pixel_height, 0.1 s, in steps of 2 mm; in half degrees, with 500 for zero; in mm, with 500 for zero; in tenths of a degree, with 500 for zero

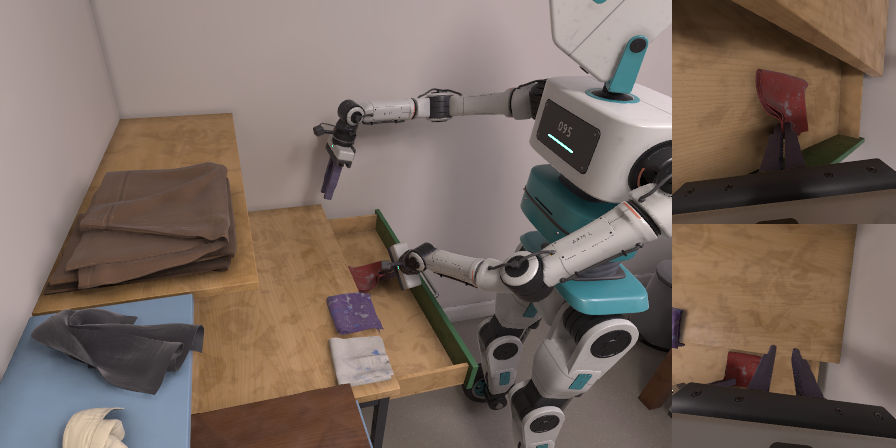R -10 661 1175, -25 97 -6, -25 0 97, 29. L 178 887 1052, -28 75 60, -32 -66 68, 4. Base. Camera 1575, 1 55 83, 100 -3 0

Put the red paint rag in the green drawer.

L384274345500500500512 B500500500
